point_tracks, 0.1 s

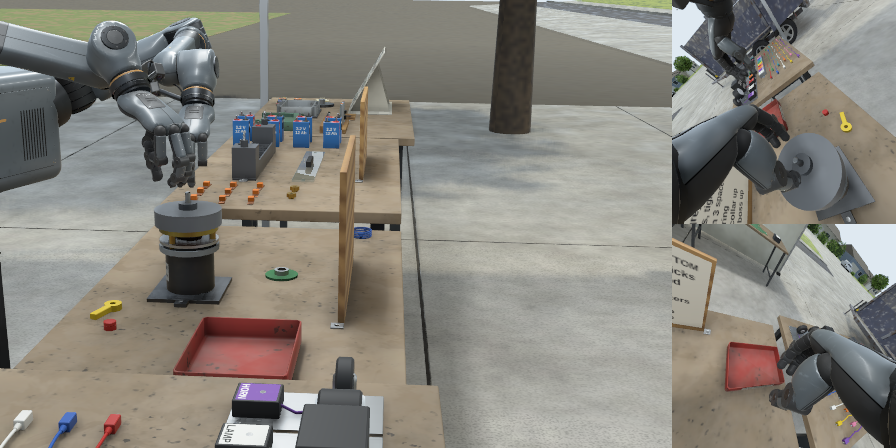R -271 -80 1389, -1 96 27, 77 18 -61, 33, tips 17 22 123, 26 71 125, 6 72 125, -13 41 67. L -284 -93 1652, -1 96 26, -5 -26 96, 48, tips 17 -15 124, 26 -79 124, 6 -79 125, -13 -40 67. Base. Camera 591, 1 -96 -27
0: (162.9, 98.5, 1.357)
1: (155.8, 171.1, 1.405)
2: (177.2, 175.7, 1.373)
3: (0.017, 0.022, 0.123)
4: (0.026, 0.071, 0.125)
5: (0.006, 0.072, 0.125)
6: (-0.013, 0.041, 0.067)
10: (184.1, 111.8, 1.621)
11: (188.3, 170.9, 1.685)
12: (184.0, 178.3, 1.619)
13: (0.017, -0.015, 0.124)
14: (0.026, -0.079, 0.124)
15: (0.006, -0.079, 0.125)
16: (-0.013, -0.040, 0.067)
base: (0.000, 0.000, 0.000)

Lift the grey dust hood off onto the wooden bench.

0: (163.0, 98.5, 1.357)
1: (155.9, 171.1, 1.405)
2: (177.2, 175.8, 1.373)
3: (0.017, 0.022, 0.124)
4: (0.025, 0.071, 0.125)
5: (0.006, 0.071, 0.125)
6: (-0.013, 0.041, 0.066)
10: (184.2, 113.1, 1.621)
11: (188.5, 172.1, 1.686)
12: (184.0, 179.6, 1.620)
13: (0.017, -0.014, 0.124)
